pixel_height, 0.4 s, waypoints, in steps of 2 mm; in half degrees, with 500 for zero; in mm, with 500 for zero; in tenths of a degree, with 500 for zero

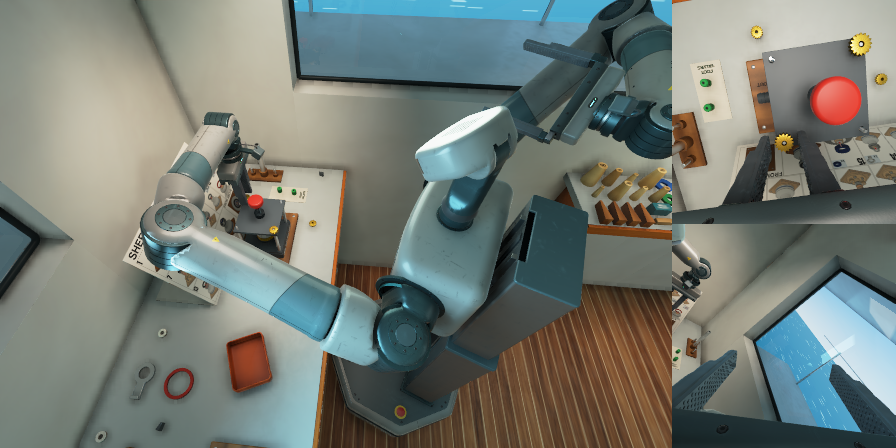R 344 377 608, -71 8 70, 48 -67 57, 128. L -282 786 649, 0 100 0, -10 0 -100, 37. Base. Camera 1783, 0 82 57, 100 0 0

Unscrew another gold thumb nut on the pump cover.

R509079703 L245195496501500501500 B500499500
